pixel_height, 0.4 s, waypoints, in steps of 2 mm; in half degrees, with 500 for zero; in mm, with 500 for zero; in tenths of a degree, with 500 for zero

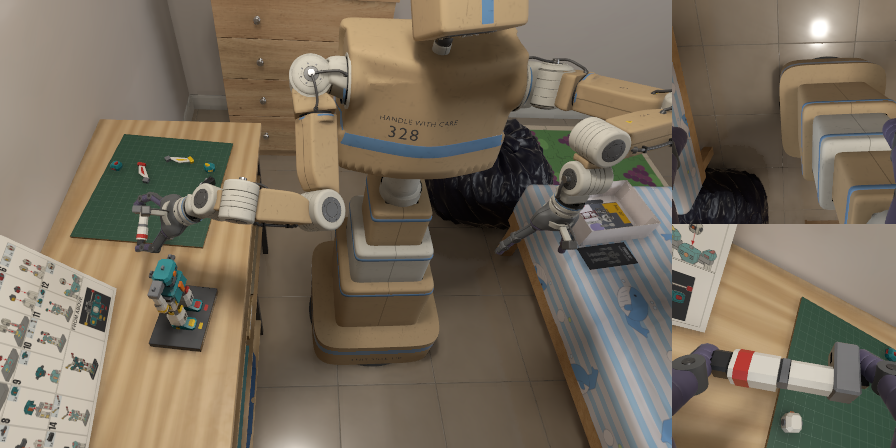R -393 812 600, -82 56 14, -15 -43 89, 85, tips 0 -50 146, 0 52 146. L 501 789 562, 0 100 0, -100 0 -6, 126, tips 0 75 146, 0 -74 147. Base. Camera 1784, 5 79 61, 100 -7 0

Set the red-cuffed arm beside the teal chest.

R144231488521452508485t500551485i500428468 L531248498500500500500 B500500500
